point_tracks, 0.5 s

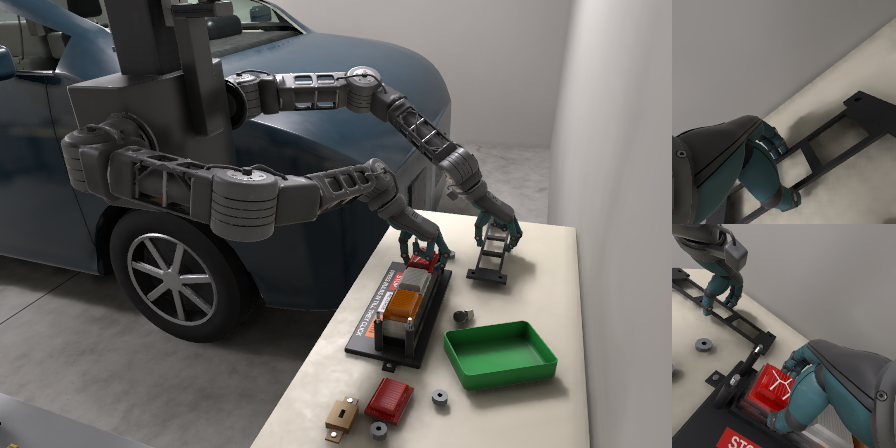R 193 84 1095, 9 89 44, 92 9 -37, 52, tips 15 14 124, 23 81 125, 6 81 125, -10 40 63. L 404 51 1244, 7 88 48, -93 -12 36, 53, tips 14 -12 125, 24 -80 125, 7 -80 126, -10 -43 56. Base. Camera 1517, -6 -89 -45
0: (420.5, 212.2, 1.042)
1: (405.6, 258.9, 1.108)
2: (437.5, 262.6, 1.082)
3: (0.015, 0.014, 0.124)
4: (0.023, 0.081, 0.125)
5: (0.006, 0.081, 0.125)
6: (-0.010, 0.040, 0.063)
10: (498.1, 200.5, 1.187)
11: (479.2, 241.1, 1.257)
12: (509.2, 244.9, 1.231)
13: (0.014, -0.012, 0.125)
14: (0.024, -0.080, 0.125)
15: (0.007, -0.080, 0.126)
16: (-0.010, -0.043, 0.056)
base: (0.000, 0.000, 0.000)

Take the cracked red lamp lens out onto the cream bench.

0: (420.8, 208.5, 1.038)
1: (408.7, 256.0, 1.102)
2: (434.7, 259.0, 1.080)
3: (0.015, 0.021, 0.124)
4: (0.023, 0.075, 0.125)
5: (0.006, 0.078, 0.125)
6: (-0.010, 0.040, 0.058)
10: (498.2, 200.3, 1.186)
11: (482.3, 241.3, 1.254)
12: (506.2, 244.4, 1.233)
13: (0.015, -0.028, 0.123)
14: (0.023, -0.072, 0.124)
15: (0.007, -0.071, 0.123)
